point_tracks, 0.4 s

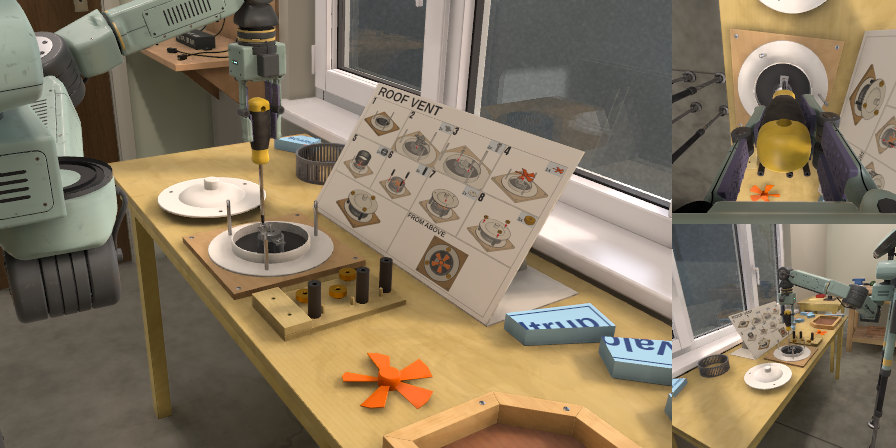R -134 -168 1213, -1 92 40, 81 -23 54, 35. Base. Camera 568, 1 -92 -40
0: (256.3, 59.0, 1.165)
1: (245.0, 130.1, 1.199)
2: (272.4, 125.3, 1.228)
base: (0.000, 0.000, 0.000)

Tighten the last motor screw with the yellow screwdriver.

0: (256.4, 63.8, 1.168)
1: (246.9, 133.9, 1.206)
2: (270.8, 130.4, 1.227)
